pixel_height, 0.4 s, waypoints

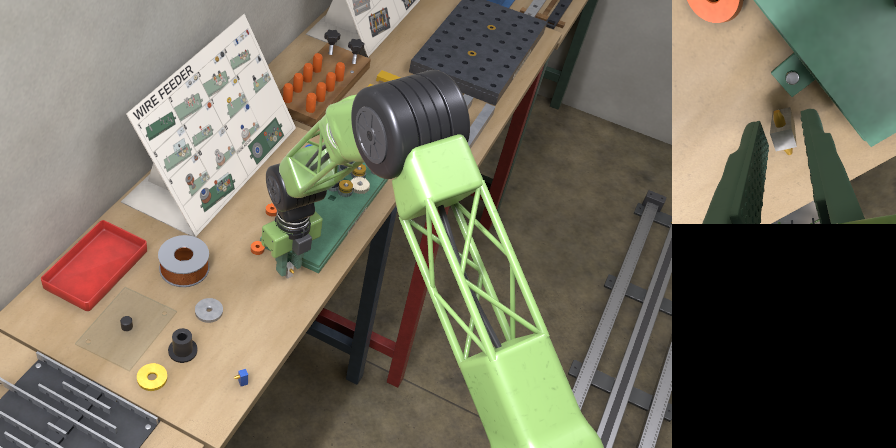R 28 1333 1135, 0 100 0, 80 1 60, 26. Base. Camera 1352, 7 72 69, 100 -9 0

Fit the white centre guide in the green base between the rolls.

R288268020500500500475 B500500500
